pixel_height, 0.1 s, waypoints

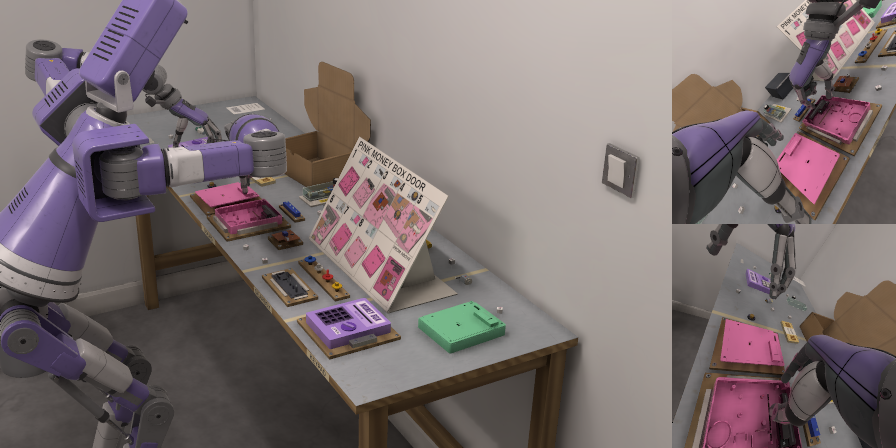R -247 1014 2331, 1 100 0, 6 -1 100, 20, tips 15 22 124, 15 71 126, 7 44 74, -10 40 66. L -395 951 2449, 0 100 1, -100 0 -2, 96, tips 15 12 123, 21 -106 124, 4 -106 125, -13 -107 122. Base. Camera 1122, 0 44 90, 100 0 0

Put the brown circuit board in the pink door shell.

R246185107500499500499t500501500i500500500m500500500r500500499 L195147170 B500500500
